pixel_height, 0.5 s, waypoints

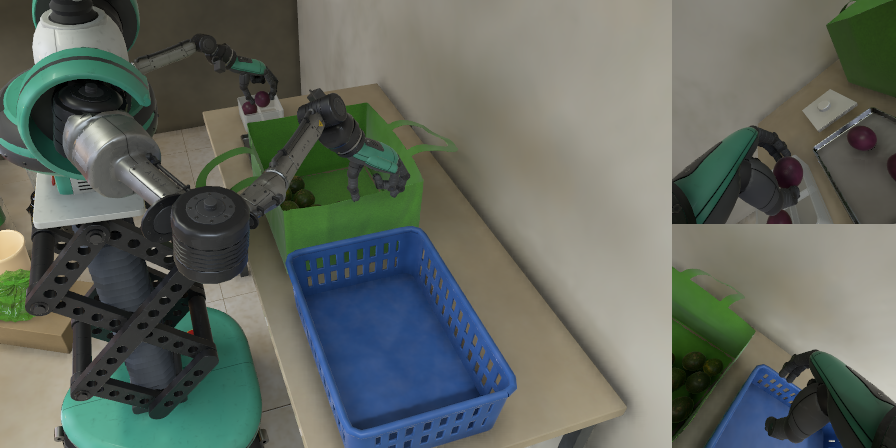R 70 718 908, 0 100 -1, 96 0 29, 58, tips 15 10 125, 24 83 125, 6 83 126, -10 41 66, -21 39 60. L -216 882 1552, 17 98 4, -94 17 -29, 40, tips 15 -20 124, 24 -74 125, 7 -75 125, -10 -41 58, -21 -40 53. Base. Camera 990, 0 66 75, 100 0 0

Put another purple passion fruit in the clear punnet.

R374191272500500500501t500500500i500499500m500501500r500500500l500500500 L266106060500499499485t501500500i500501500m500501500r500500500l500499500 B500500500
